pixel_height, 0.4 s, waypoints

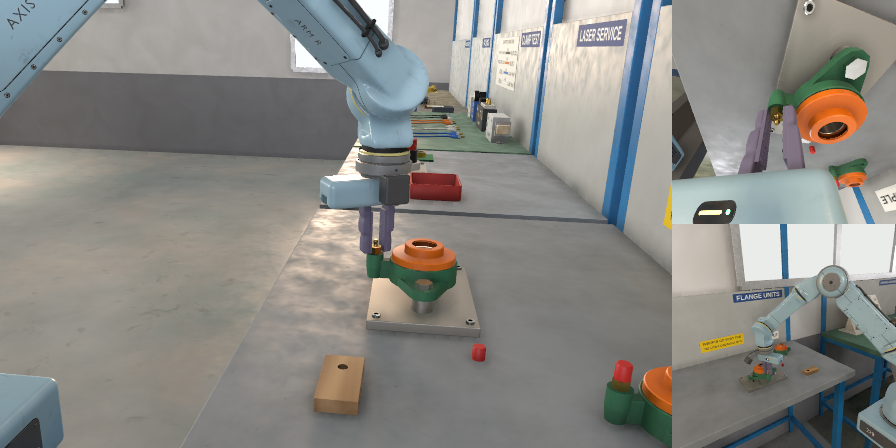R 63 239 732, 1 100 0, 94 -1 35, 15. Camera 313, 1 28 96, 100 -2 0

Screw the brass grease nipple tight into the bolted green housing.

R380241075500550501494
